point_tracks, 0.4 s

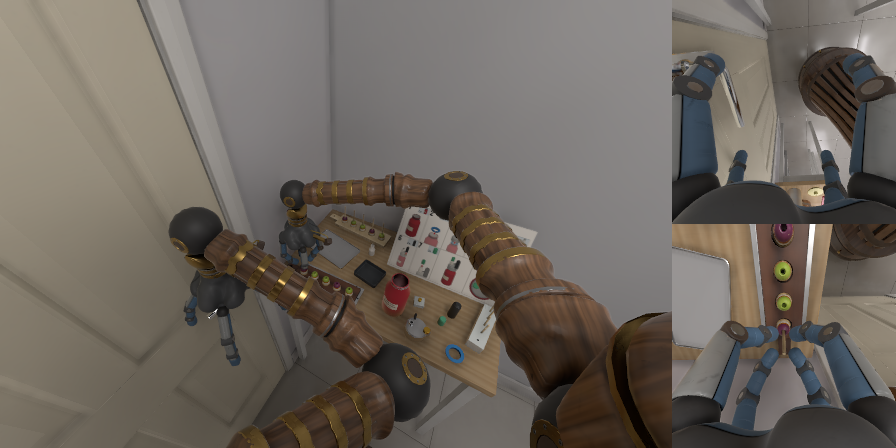R -119 125 917, 0 74 67, -96 18 -20, 29, tips 0 -25 179, 24 0 179, 0 24 179, -26 0 178. L -239 218 631, 0 73 68, 98 -13 14, 195, tips 0 110 179, 110 0 179, 0 -110 179, -110 0 179. Base. Camera 811, 0 -73 -68
0: (298.8, 234.0, 0.837)
1: (308.6, 256.6, 0.922)
2: (295.1, 259.3, 0.912)
3: (0.000, -0.025, 0.179)
4: (0.024, 0.000, 0.179)
5: (0.000, 0.024, 0.179)
6: (-0.026, 0.000, 0.178)
10: (223.8, 283.5, 0.549)
11: (282.2, 303.9, 0.646)
12: (191.9, 319.0, 0.616)
13: (0.000, 0.110, 0.179)
14: (0.110, 0.000, 0.179)
15: (0.000, -0.110, 0.179)
16: (-0.110, 0.000, 0.179)
base: (0.000, 0.000, 0.000)

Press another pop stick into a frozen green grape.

0: (306.8, 225.8, 0.794)
1: (316.6, 250.3, 0.879)
2: (302.0, 253.2, 0.869)
4: (0.026, 0.000, 0.179)
5: (0.000, 0.026, 0.179)
6: (-0.025, 0.000, 0.179)
10: (223.6, 283.7, 0.549)
11: (282.1, 304.1, 0.646)
12: (191.7, 319.2, 0.616)
